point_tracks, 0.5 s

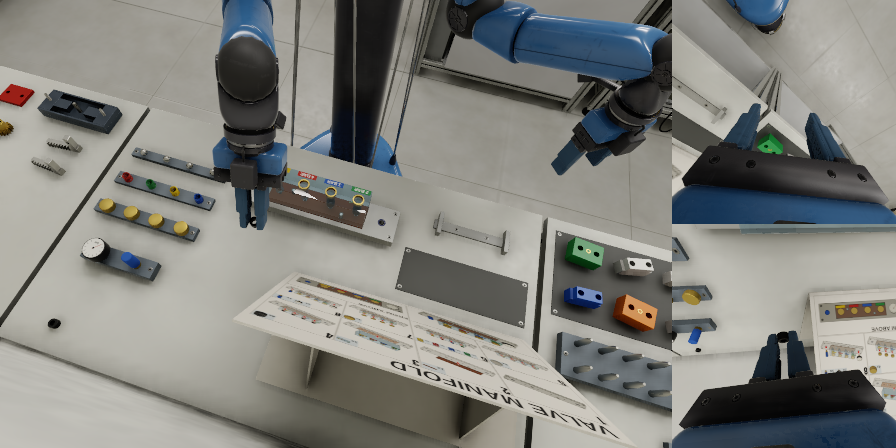R -129 -9 605, -9 82 57, 99 13 -3, 15. L 442 -115 706, -3 44 90, 95 -25 16, 64. Base. Camera 1534, 3 -44 -90
0: (249.8, 146.1, 0.537)
1: (241.6, 215.8, 0.606)
2: (263.5, 218.6, 0.605)
10: (622.8, 114.7, 0.598)
11: (596.1, 154.9, 0.713)
12: (556.9, 165.2, 0.699)
base: (0.000, 0.000, 0.000)

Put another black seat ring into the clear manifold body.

0: (296.5, 111.6, 0.591)
1: (289.6, 177.7, 0.666)
2: (301.1, 179.0, 0.665)
10: (622.8, 114.6, 0.598)
11: (596.1, 154.8, 0.712)
12: (557.0, 165.2, 0.699)
